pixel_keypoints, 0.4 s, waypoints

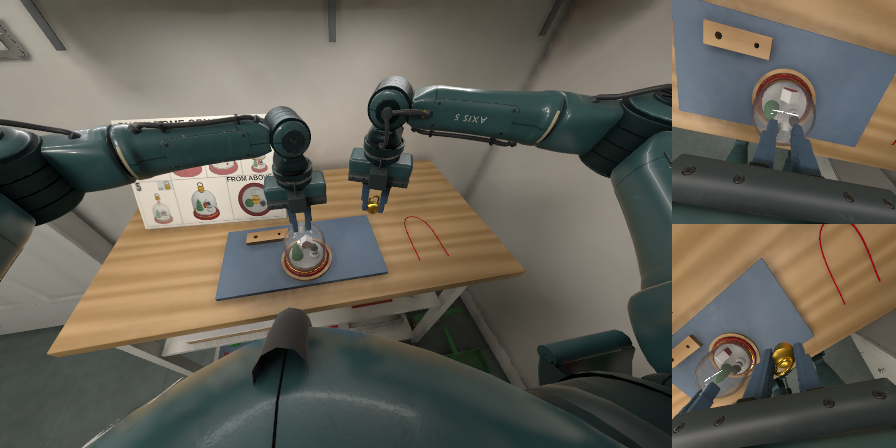R 82 -41 492, -1 67 74, 98 16 -14, 25. L -76 1 498, 0 68 73, 98 -13 13, 18. Base. Camera 509, 0 -68 -73

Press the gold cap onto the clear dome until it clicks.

R544398504531469499540472507 L459438513469503508460504513 B500500500
